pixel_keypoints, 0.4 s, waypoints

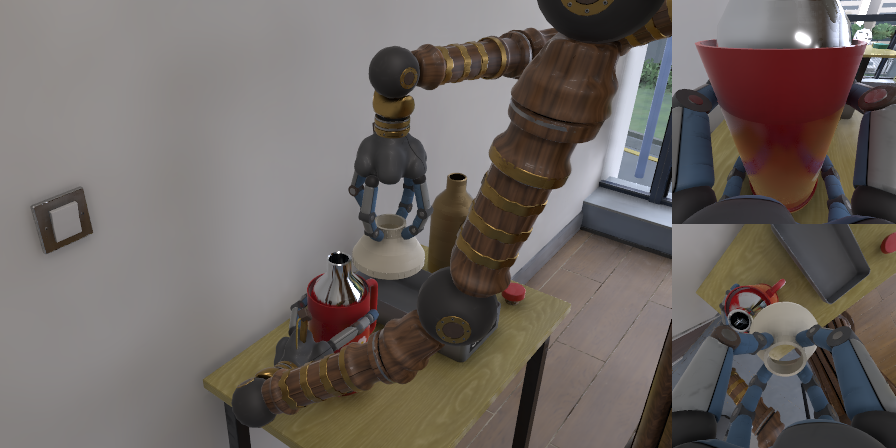R 96 0 1193, 1 86 50, 80 30 -52, 52, tips 0 -34 178, 36 0 178, 1 37 179, -35 0 178. L 6 227 1342, 50 -27 82, 67 -48 -57, 165, tips 0 93 180, 90 -5 180, 6 -91 180, -88 6 180. Base. Camera 981, -1 -87 -50

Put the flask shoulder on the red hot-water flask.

R505400507493482503518496510t500531482i456500472m500455472r544499471 L471703500530638503475686497t504467501i449533492m468552493r549467492 B500500500
